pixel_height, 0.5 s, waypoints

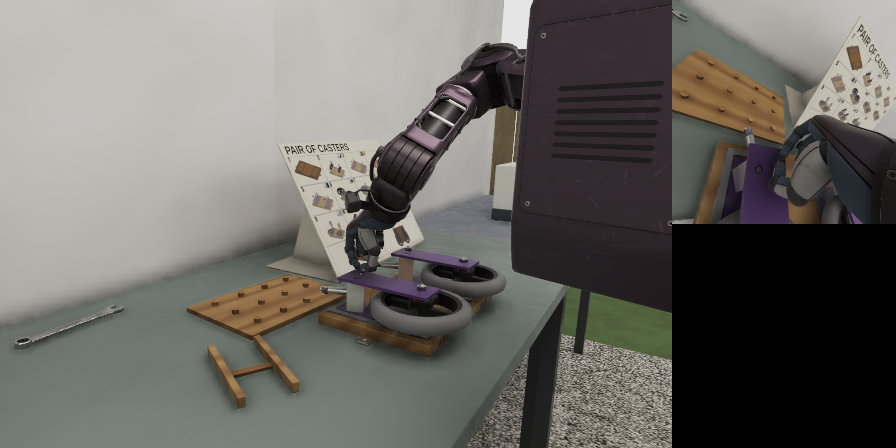R 43 229 717, 0 100 1, -42 0 91, 3, tips 15 27 90, 17 48 92, 6 38 53, -8 36 47, -19 35 42. Base. Camera 307, 0 21 98, 100 -1 0

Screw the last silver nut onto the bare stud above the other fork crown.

R361270078500479500510t499495500i499510499m500500504r500499502l500499501 B500500500
